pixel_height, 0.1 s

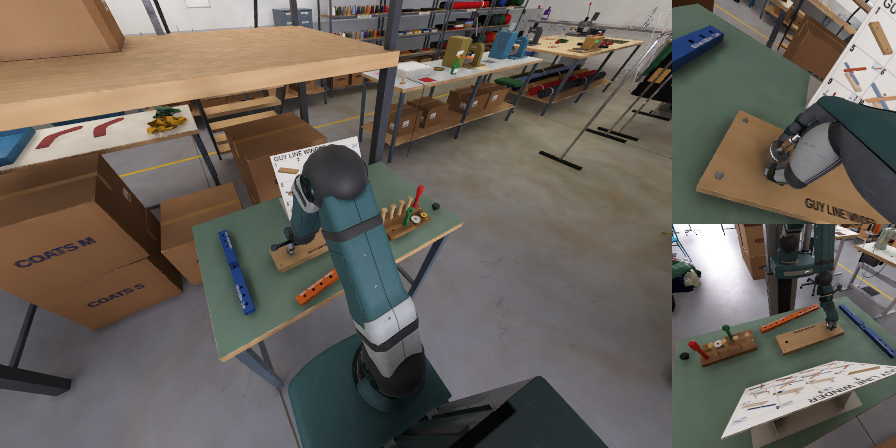R -181 705 532, -16 99 -6, -31 1 95, 20, tips 14 23 124, 16 71 125, 7 44 70. Base. Head -25 47. Camera 753, 0 73 69, 100 0 0

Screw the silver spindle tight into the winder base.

R289248049500500500496t485504500i514496500m500500500 E501500
